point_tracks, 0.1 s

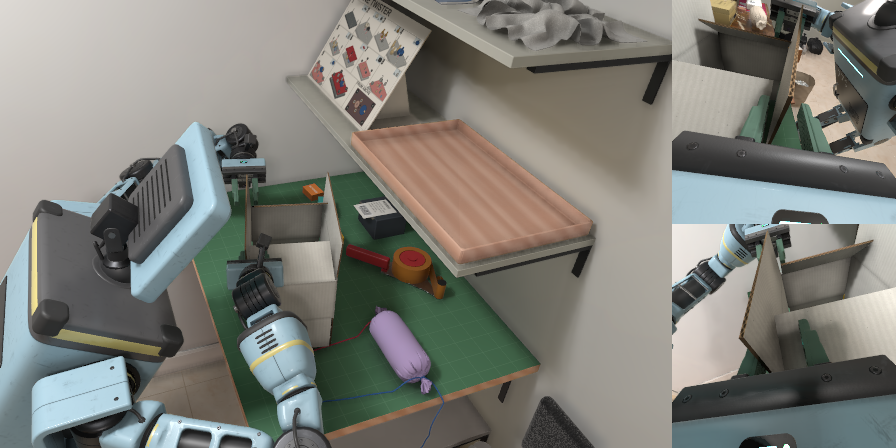R -180 71 1232, -16 -31 94, 99 -4 16, 36. L -226 -60 1413, 14 80 -58, -98 5 -17, 36. Base. Camera 1861, 7 -81 -58
0: (254.5, 277.3, 1.120)
1: (240.0, 256.2, 1.228)
2: (265.8, 254.8, 1.237)
10: (242.7, 163.5, 1.482)
11: (233.7, 199.5, 1.408)
12: (256.2, 198.5, 1.418)
base: (0.000, 0.000, 0.000)

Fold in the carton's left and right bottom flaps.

0: (255.2, 282.8, 1.138)
1: (240.6, 262.2, 1.247)
2: (265.9, 260.9, 1.256)
10: (243.4, 170.2, 1.497)
11: (234.4, 206.2, 1.423)
12: (256.9, 205.4, 1.433)
